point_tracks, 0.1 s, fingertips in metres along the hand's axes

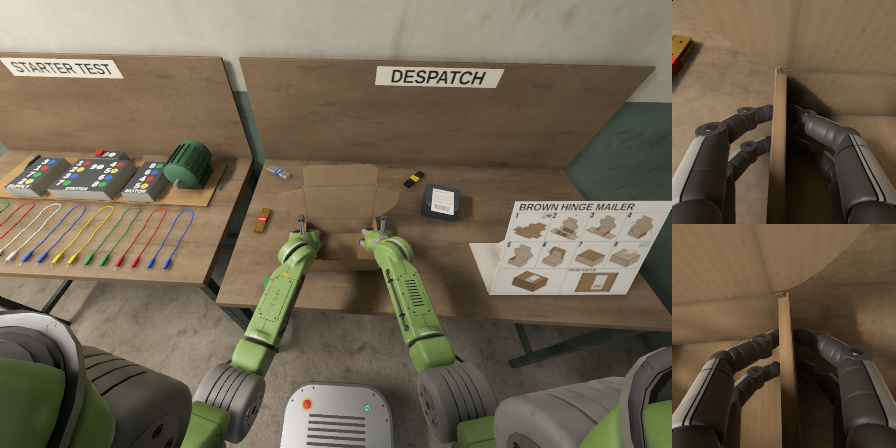R 126 38 877, -7 -16 98, 100 5 8, 6, tips 18 -6 145, 18 16 145, -18 19 145, -18 -10 143. L -98 44 875, -1 -15 99, 100 -5 1, 5, tips 19 6 145, 18 -15 145, -18 -17 144, -18 13 142. Base. Camera 1556, 0 -61 -79
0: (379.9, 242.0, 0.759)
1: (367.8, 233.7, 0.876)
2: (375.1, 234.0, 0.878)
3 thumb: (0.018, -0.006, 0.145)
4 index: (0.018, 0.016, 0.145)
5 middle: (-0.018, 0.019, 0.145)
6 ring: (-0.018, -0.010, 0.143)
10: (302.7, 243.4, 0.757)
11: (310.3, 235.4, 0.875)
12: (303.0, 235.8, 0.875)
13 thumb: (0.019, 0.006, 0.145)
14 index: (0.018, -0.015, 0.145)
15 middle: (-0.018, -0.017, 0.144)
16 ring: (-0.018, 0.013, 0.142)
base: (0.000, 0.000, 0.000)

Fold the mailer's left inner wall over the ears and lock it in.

0: (380.1, 243.0, 0.763)
1: (367.7, 234.1, 0.879)
2: (375.4, 234.4, 0.882)
3 thumb: (0.019, -0.007, 0.145)
4 index: (0.018, 0.017, 0.145)
5 middle: (-0.018, 0.020, 0.145)
6 ring: (-0.018, -0.012, 0.143)
10: (302.5, 245.7, 0.760)
11: (310.0, 235.9, 0.878)
12: (302.2, 236.3, 0.878)
13 thumb: (0.019, 0.007, 0.145)
14 index: (0.018, -0.016, 0.144)
16 ring: (-0.018, 0.015, 0.142)
